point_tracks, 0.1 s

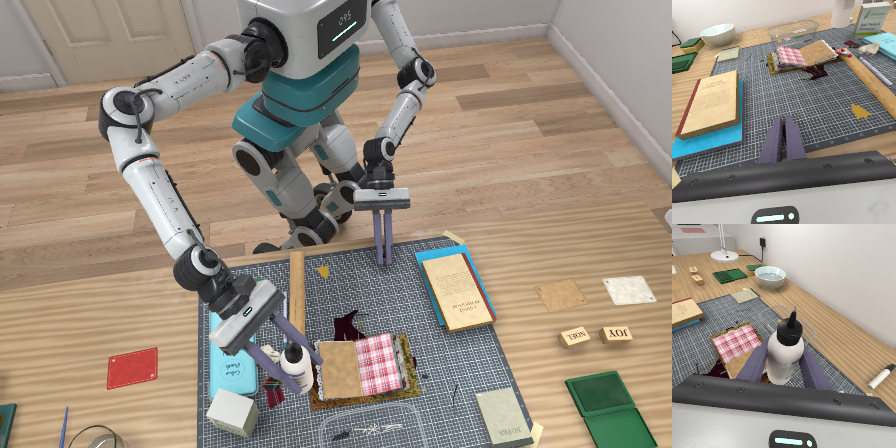R -55 259 783, 67 72 17, -58 65 -49, 49. L 115 83 1067, 4 100 -3, -100 4 -3, 8. Camera 1672, 0 -60 -80
0: (255.5, 324.4, 0.763)
1: (315.7, 355.8, 0.800)
2: (291.1, 388.2, 0.767)
10: (380.8, 207.7, 1.071)
11: (377.5, 258.4, 1.067)
12: (389.1, 257.8, 1.067)

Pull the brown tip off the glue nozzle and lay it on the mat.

0: (244.5, 343.9, 0.746)
1: (304.9, 377.6, 0.780)
2: (282.0, 407.6, 0.750)
10: (380.8, 207.5, 1.071)
11: (379.1, 258.1, 1.066)
12: (387.5, 257.7, 1.067)
